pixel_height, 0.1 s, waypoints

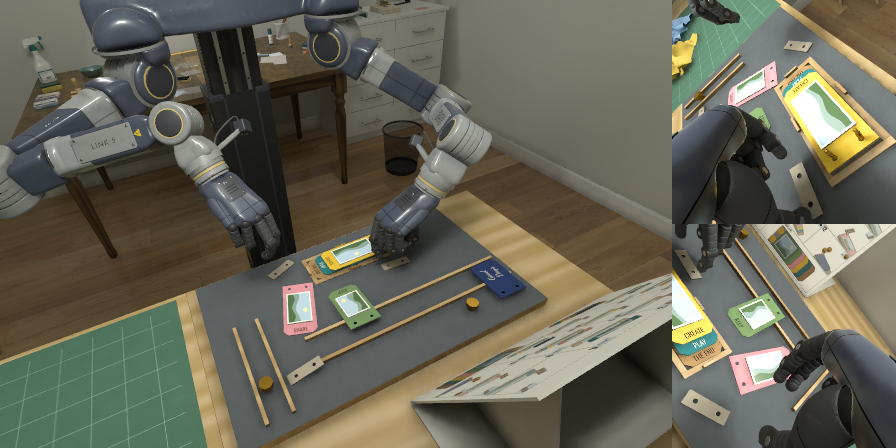R -169 448 530, 1 100 1, 77 0 -63, 41, tips 15 19 124, 23 75 125, 6 75 125, -10 40 66, -22 39 60. L 81 512 571, 0 100 0, 93 0 36, 32, tips 15 -14 125, 15 -80 125, 6 -44 74, -10 -40 66, -21 -39 59. Base. Camera 571, -4 61 79, 100 6 0

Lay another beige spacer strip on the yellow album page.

R257243123500501500501t500499500m500500500r500501499l500500500 L395256038500500500499t500500500i500500500m500500500r500500499l500500500 B500500500
